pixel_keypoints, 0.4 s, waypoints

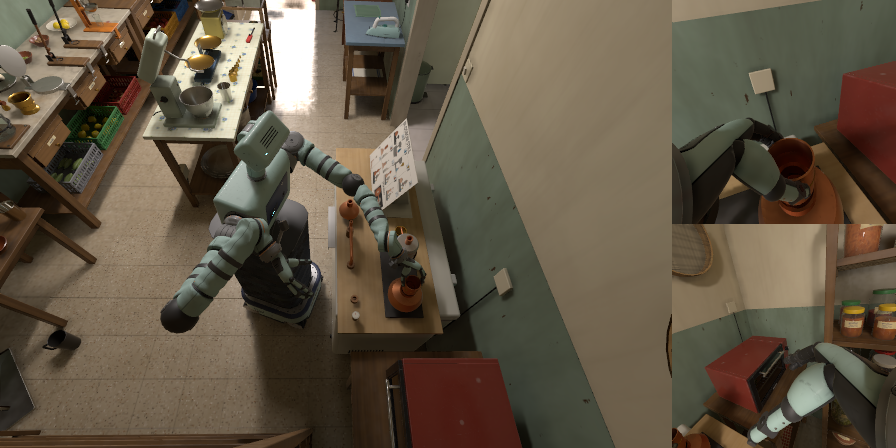R -75 151 860, 77 31 56, 7 82 -56, 81, tips 13 -10 103, 18 89 104, 3 90 105. L 284 221 1139, 3 92 39, -99 8 -10, 52, tips 13 -7 105, 17 -72 105, 3 -72 105. Base. Camera 1245, 4 -55 -84

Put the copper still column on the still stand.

R435564500472555500473604500 L577544503567588502582585501t501480498i499514499m500507499 B500500500
